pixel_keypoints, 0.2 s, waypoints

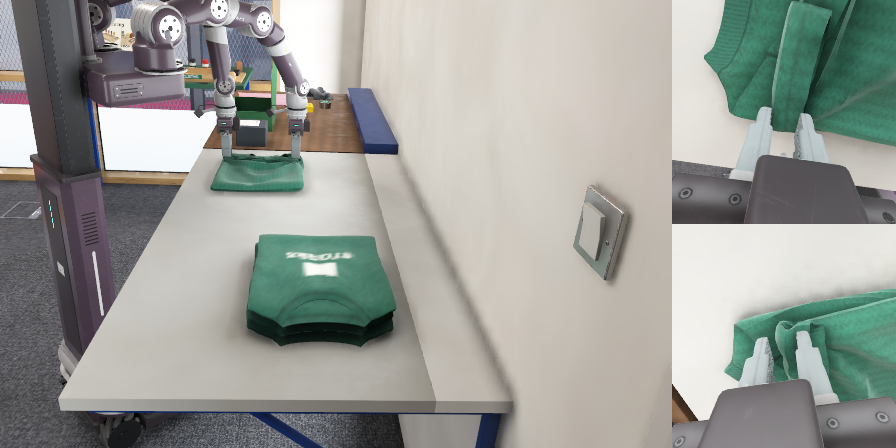R -137 -243 1933, -5 91 42, 4 42 -91, 25. L -368 -246 1918, -5 91 41, 5 42 -91, 25. Base. Camera 632, 5 -91 -41

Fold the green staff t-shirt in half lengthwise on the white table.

R460333497459383497459388497 L390332497
